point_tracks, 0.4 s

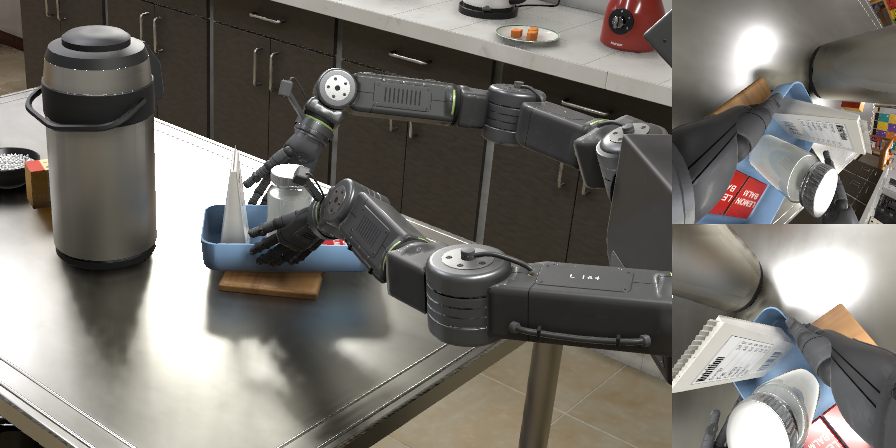R -98 -45 1700, -21 72 -66, -50 50 71, 25, tips 47 87 62, 23 121 80, 4 129 85, -15 122 82, -33 104 71. L -76 -26 1623, -23 -44 87, 56 -79 -26, 24, tips 47 -87 62, 22 -119 83, 4 -129 85, -15 -122 82, -34 -103 71. Camera 786, 5 -91 -42
0: (290.7, 143.0, 1.779)
1: (279.1, 186.9, 1.684)
2: (265.9, 201.8, 1.716)
3: (0.047, 0.087, 0.062)
4: (0.023, 0.121, 0.080)
5: (0.004, 0.129, 0.085)
6: (-0.015, 0.122, 0.082)
7: (-0.033, 0.104, 0.071)
10: (300.5, 242.7, 1.519)
11: (292.6, 194.1, 1.617)
12: (276.4, 217.6, 1.629)
13: (0.047, -0.087, 0.062)
14: (0.022, -0.119, 0.083)
15: (0.004, -0.129, 0.085)
16: (-0.015, -0.122, 0.082)
17: (-0.034, -0.103, 0.071)

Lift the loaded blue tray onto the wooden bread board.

0: (289.0, 151.6, 1.771)
1: (277.5, 195.1, 1.676)
2: (268.4, 206.1, 1.696)
4: (0.021, 0.101, 0.096)
5: (0.002, 0.117, 0.097)
6: (-0.015, 0.109, 0.093)
7: (-0.032, 0.100, 0.075)
10: (301.1, 244.6, 1.536)
11: (294.4, 194.0, 1.630)
12: (283.4, 208.8, 1.641)
14: (0.022, -0.121, 0.080)
15: (0.004, -0.102, 0.105)
16: (-0.013, -0.097, 0.101)
17: (-0.034, -0.104, 0.072)
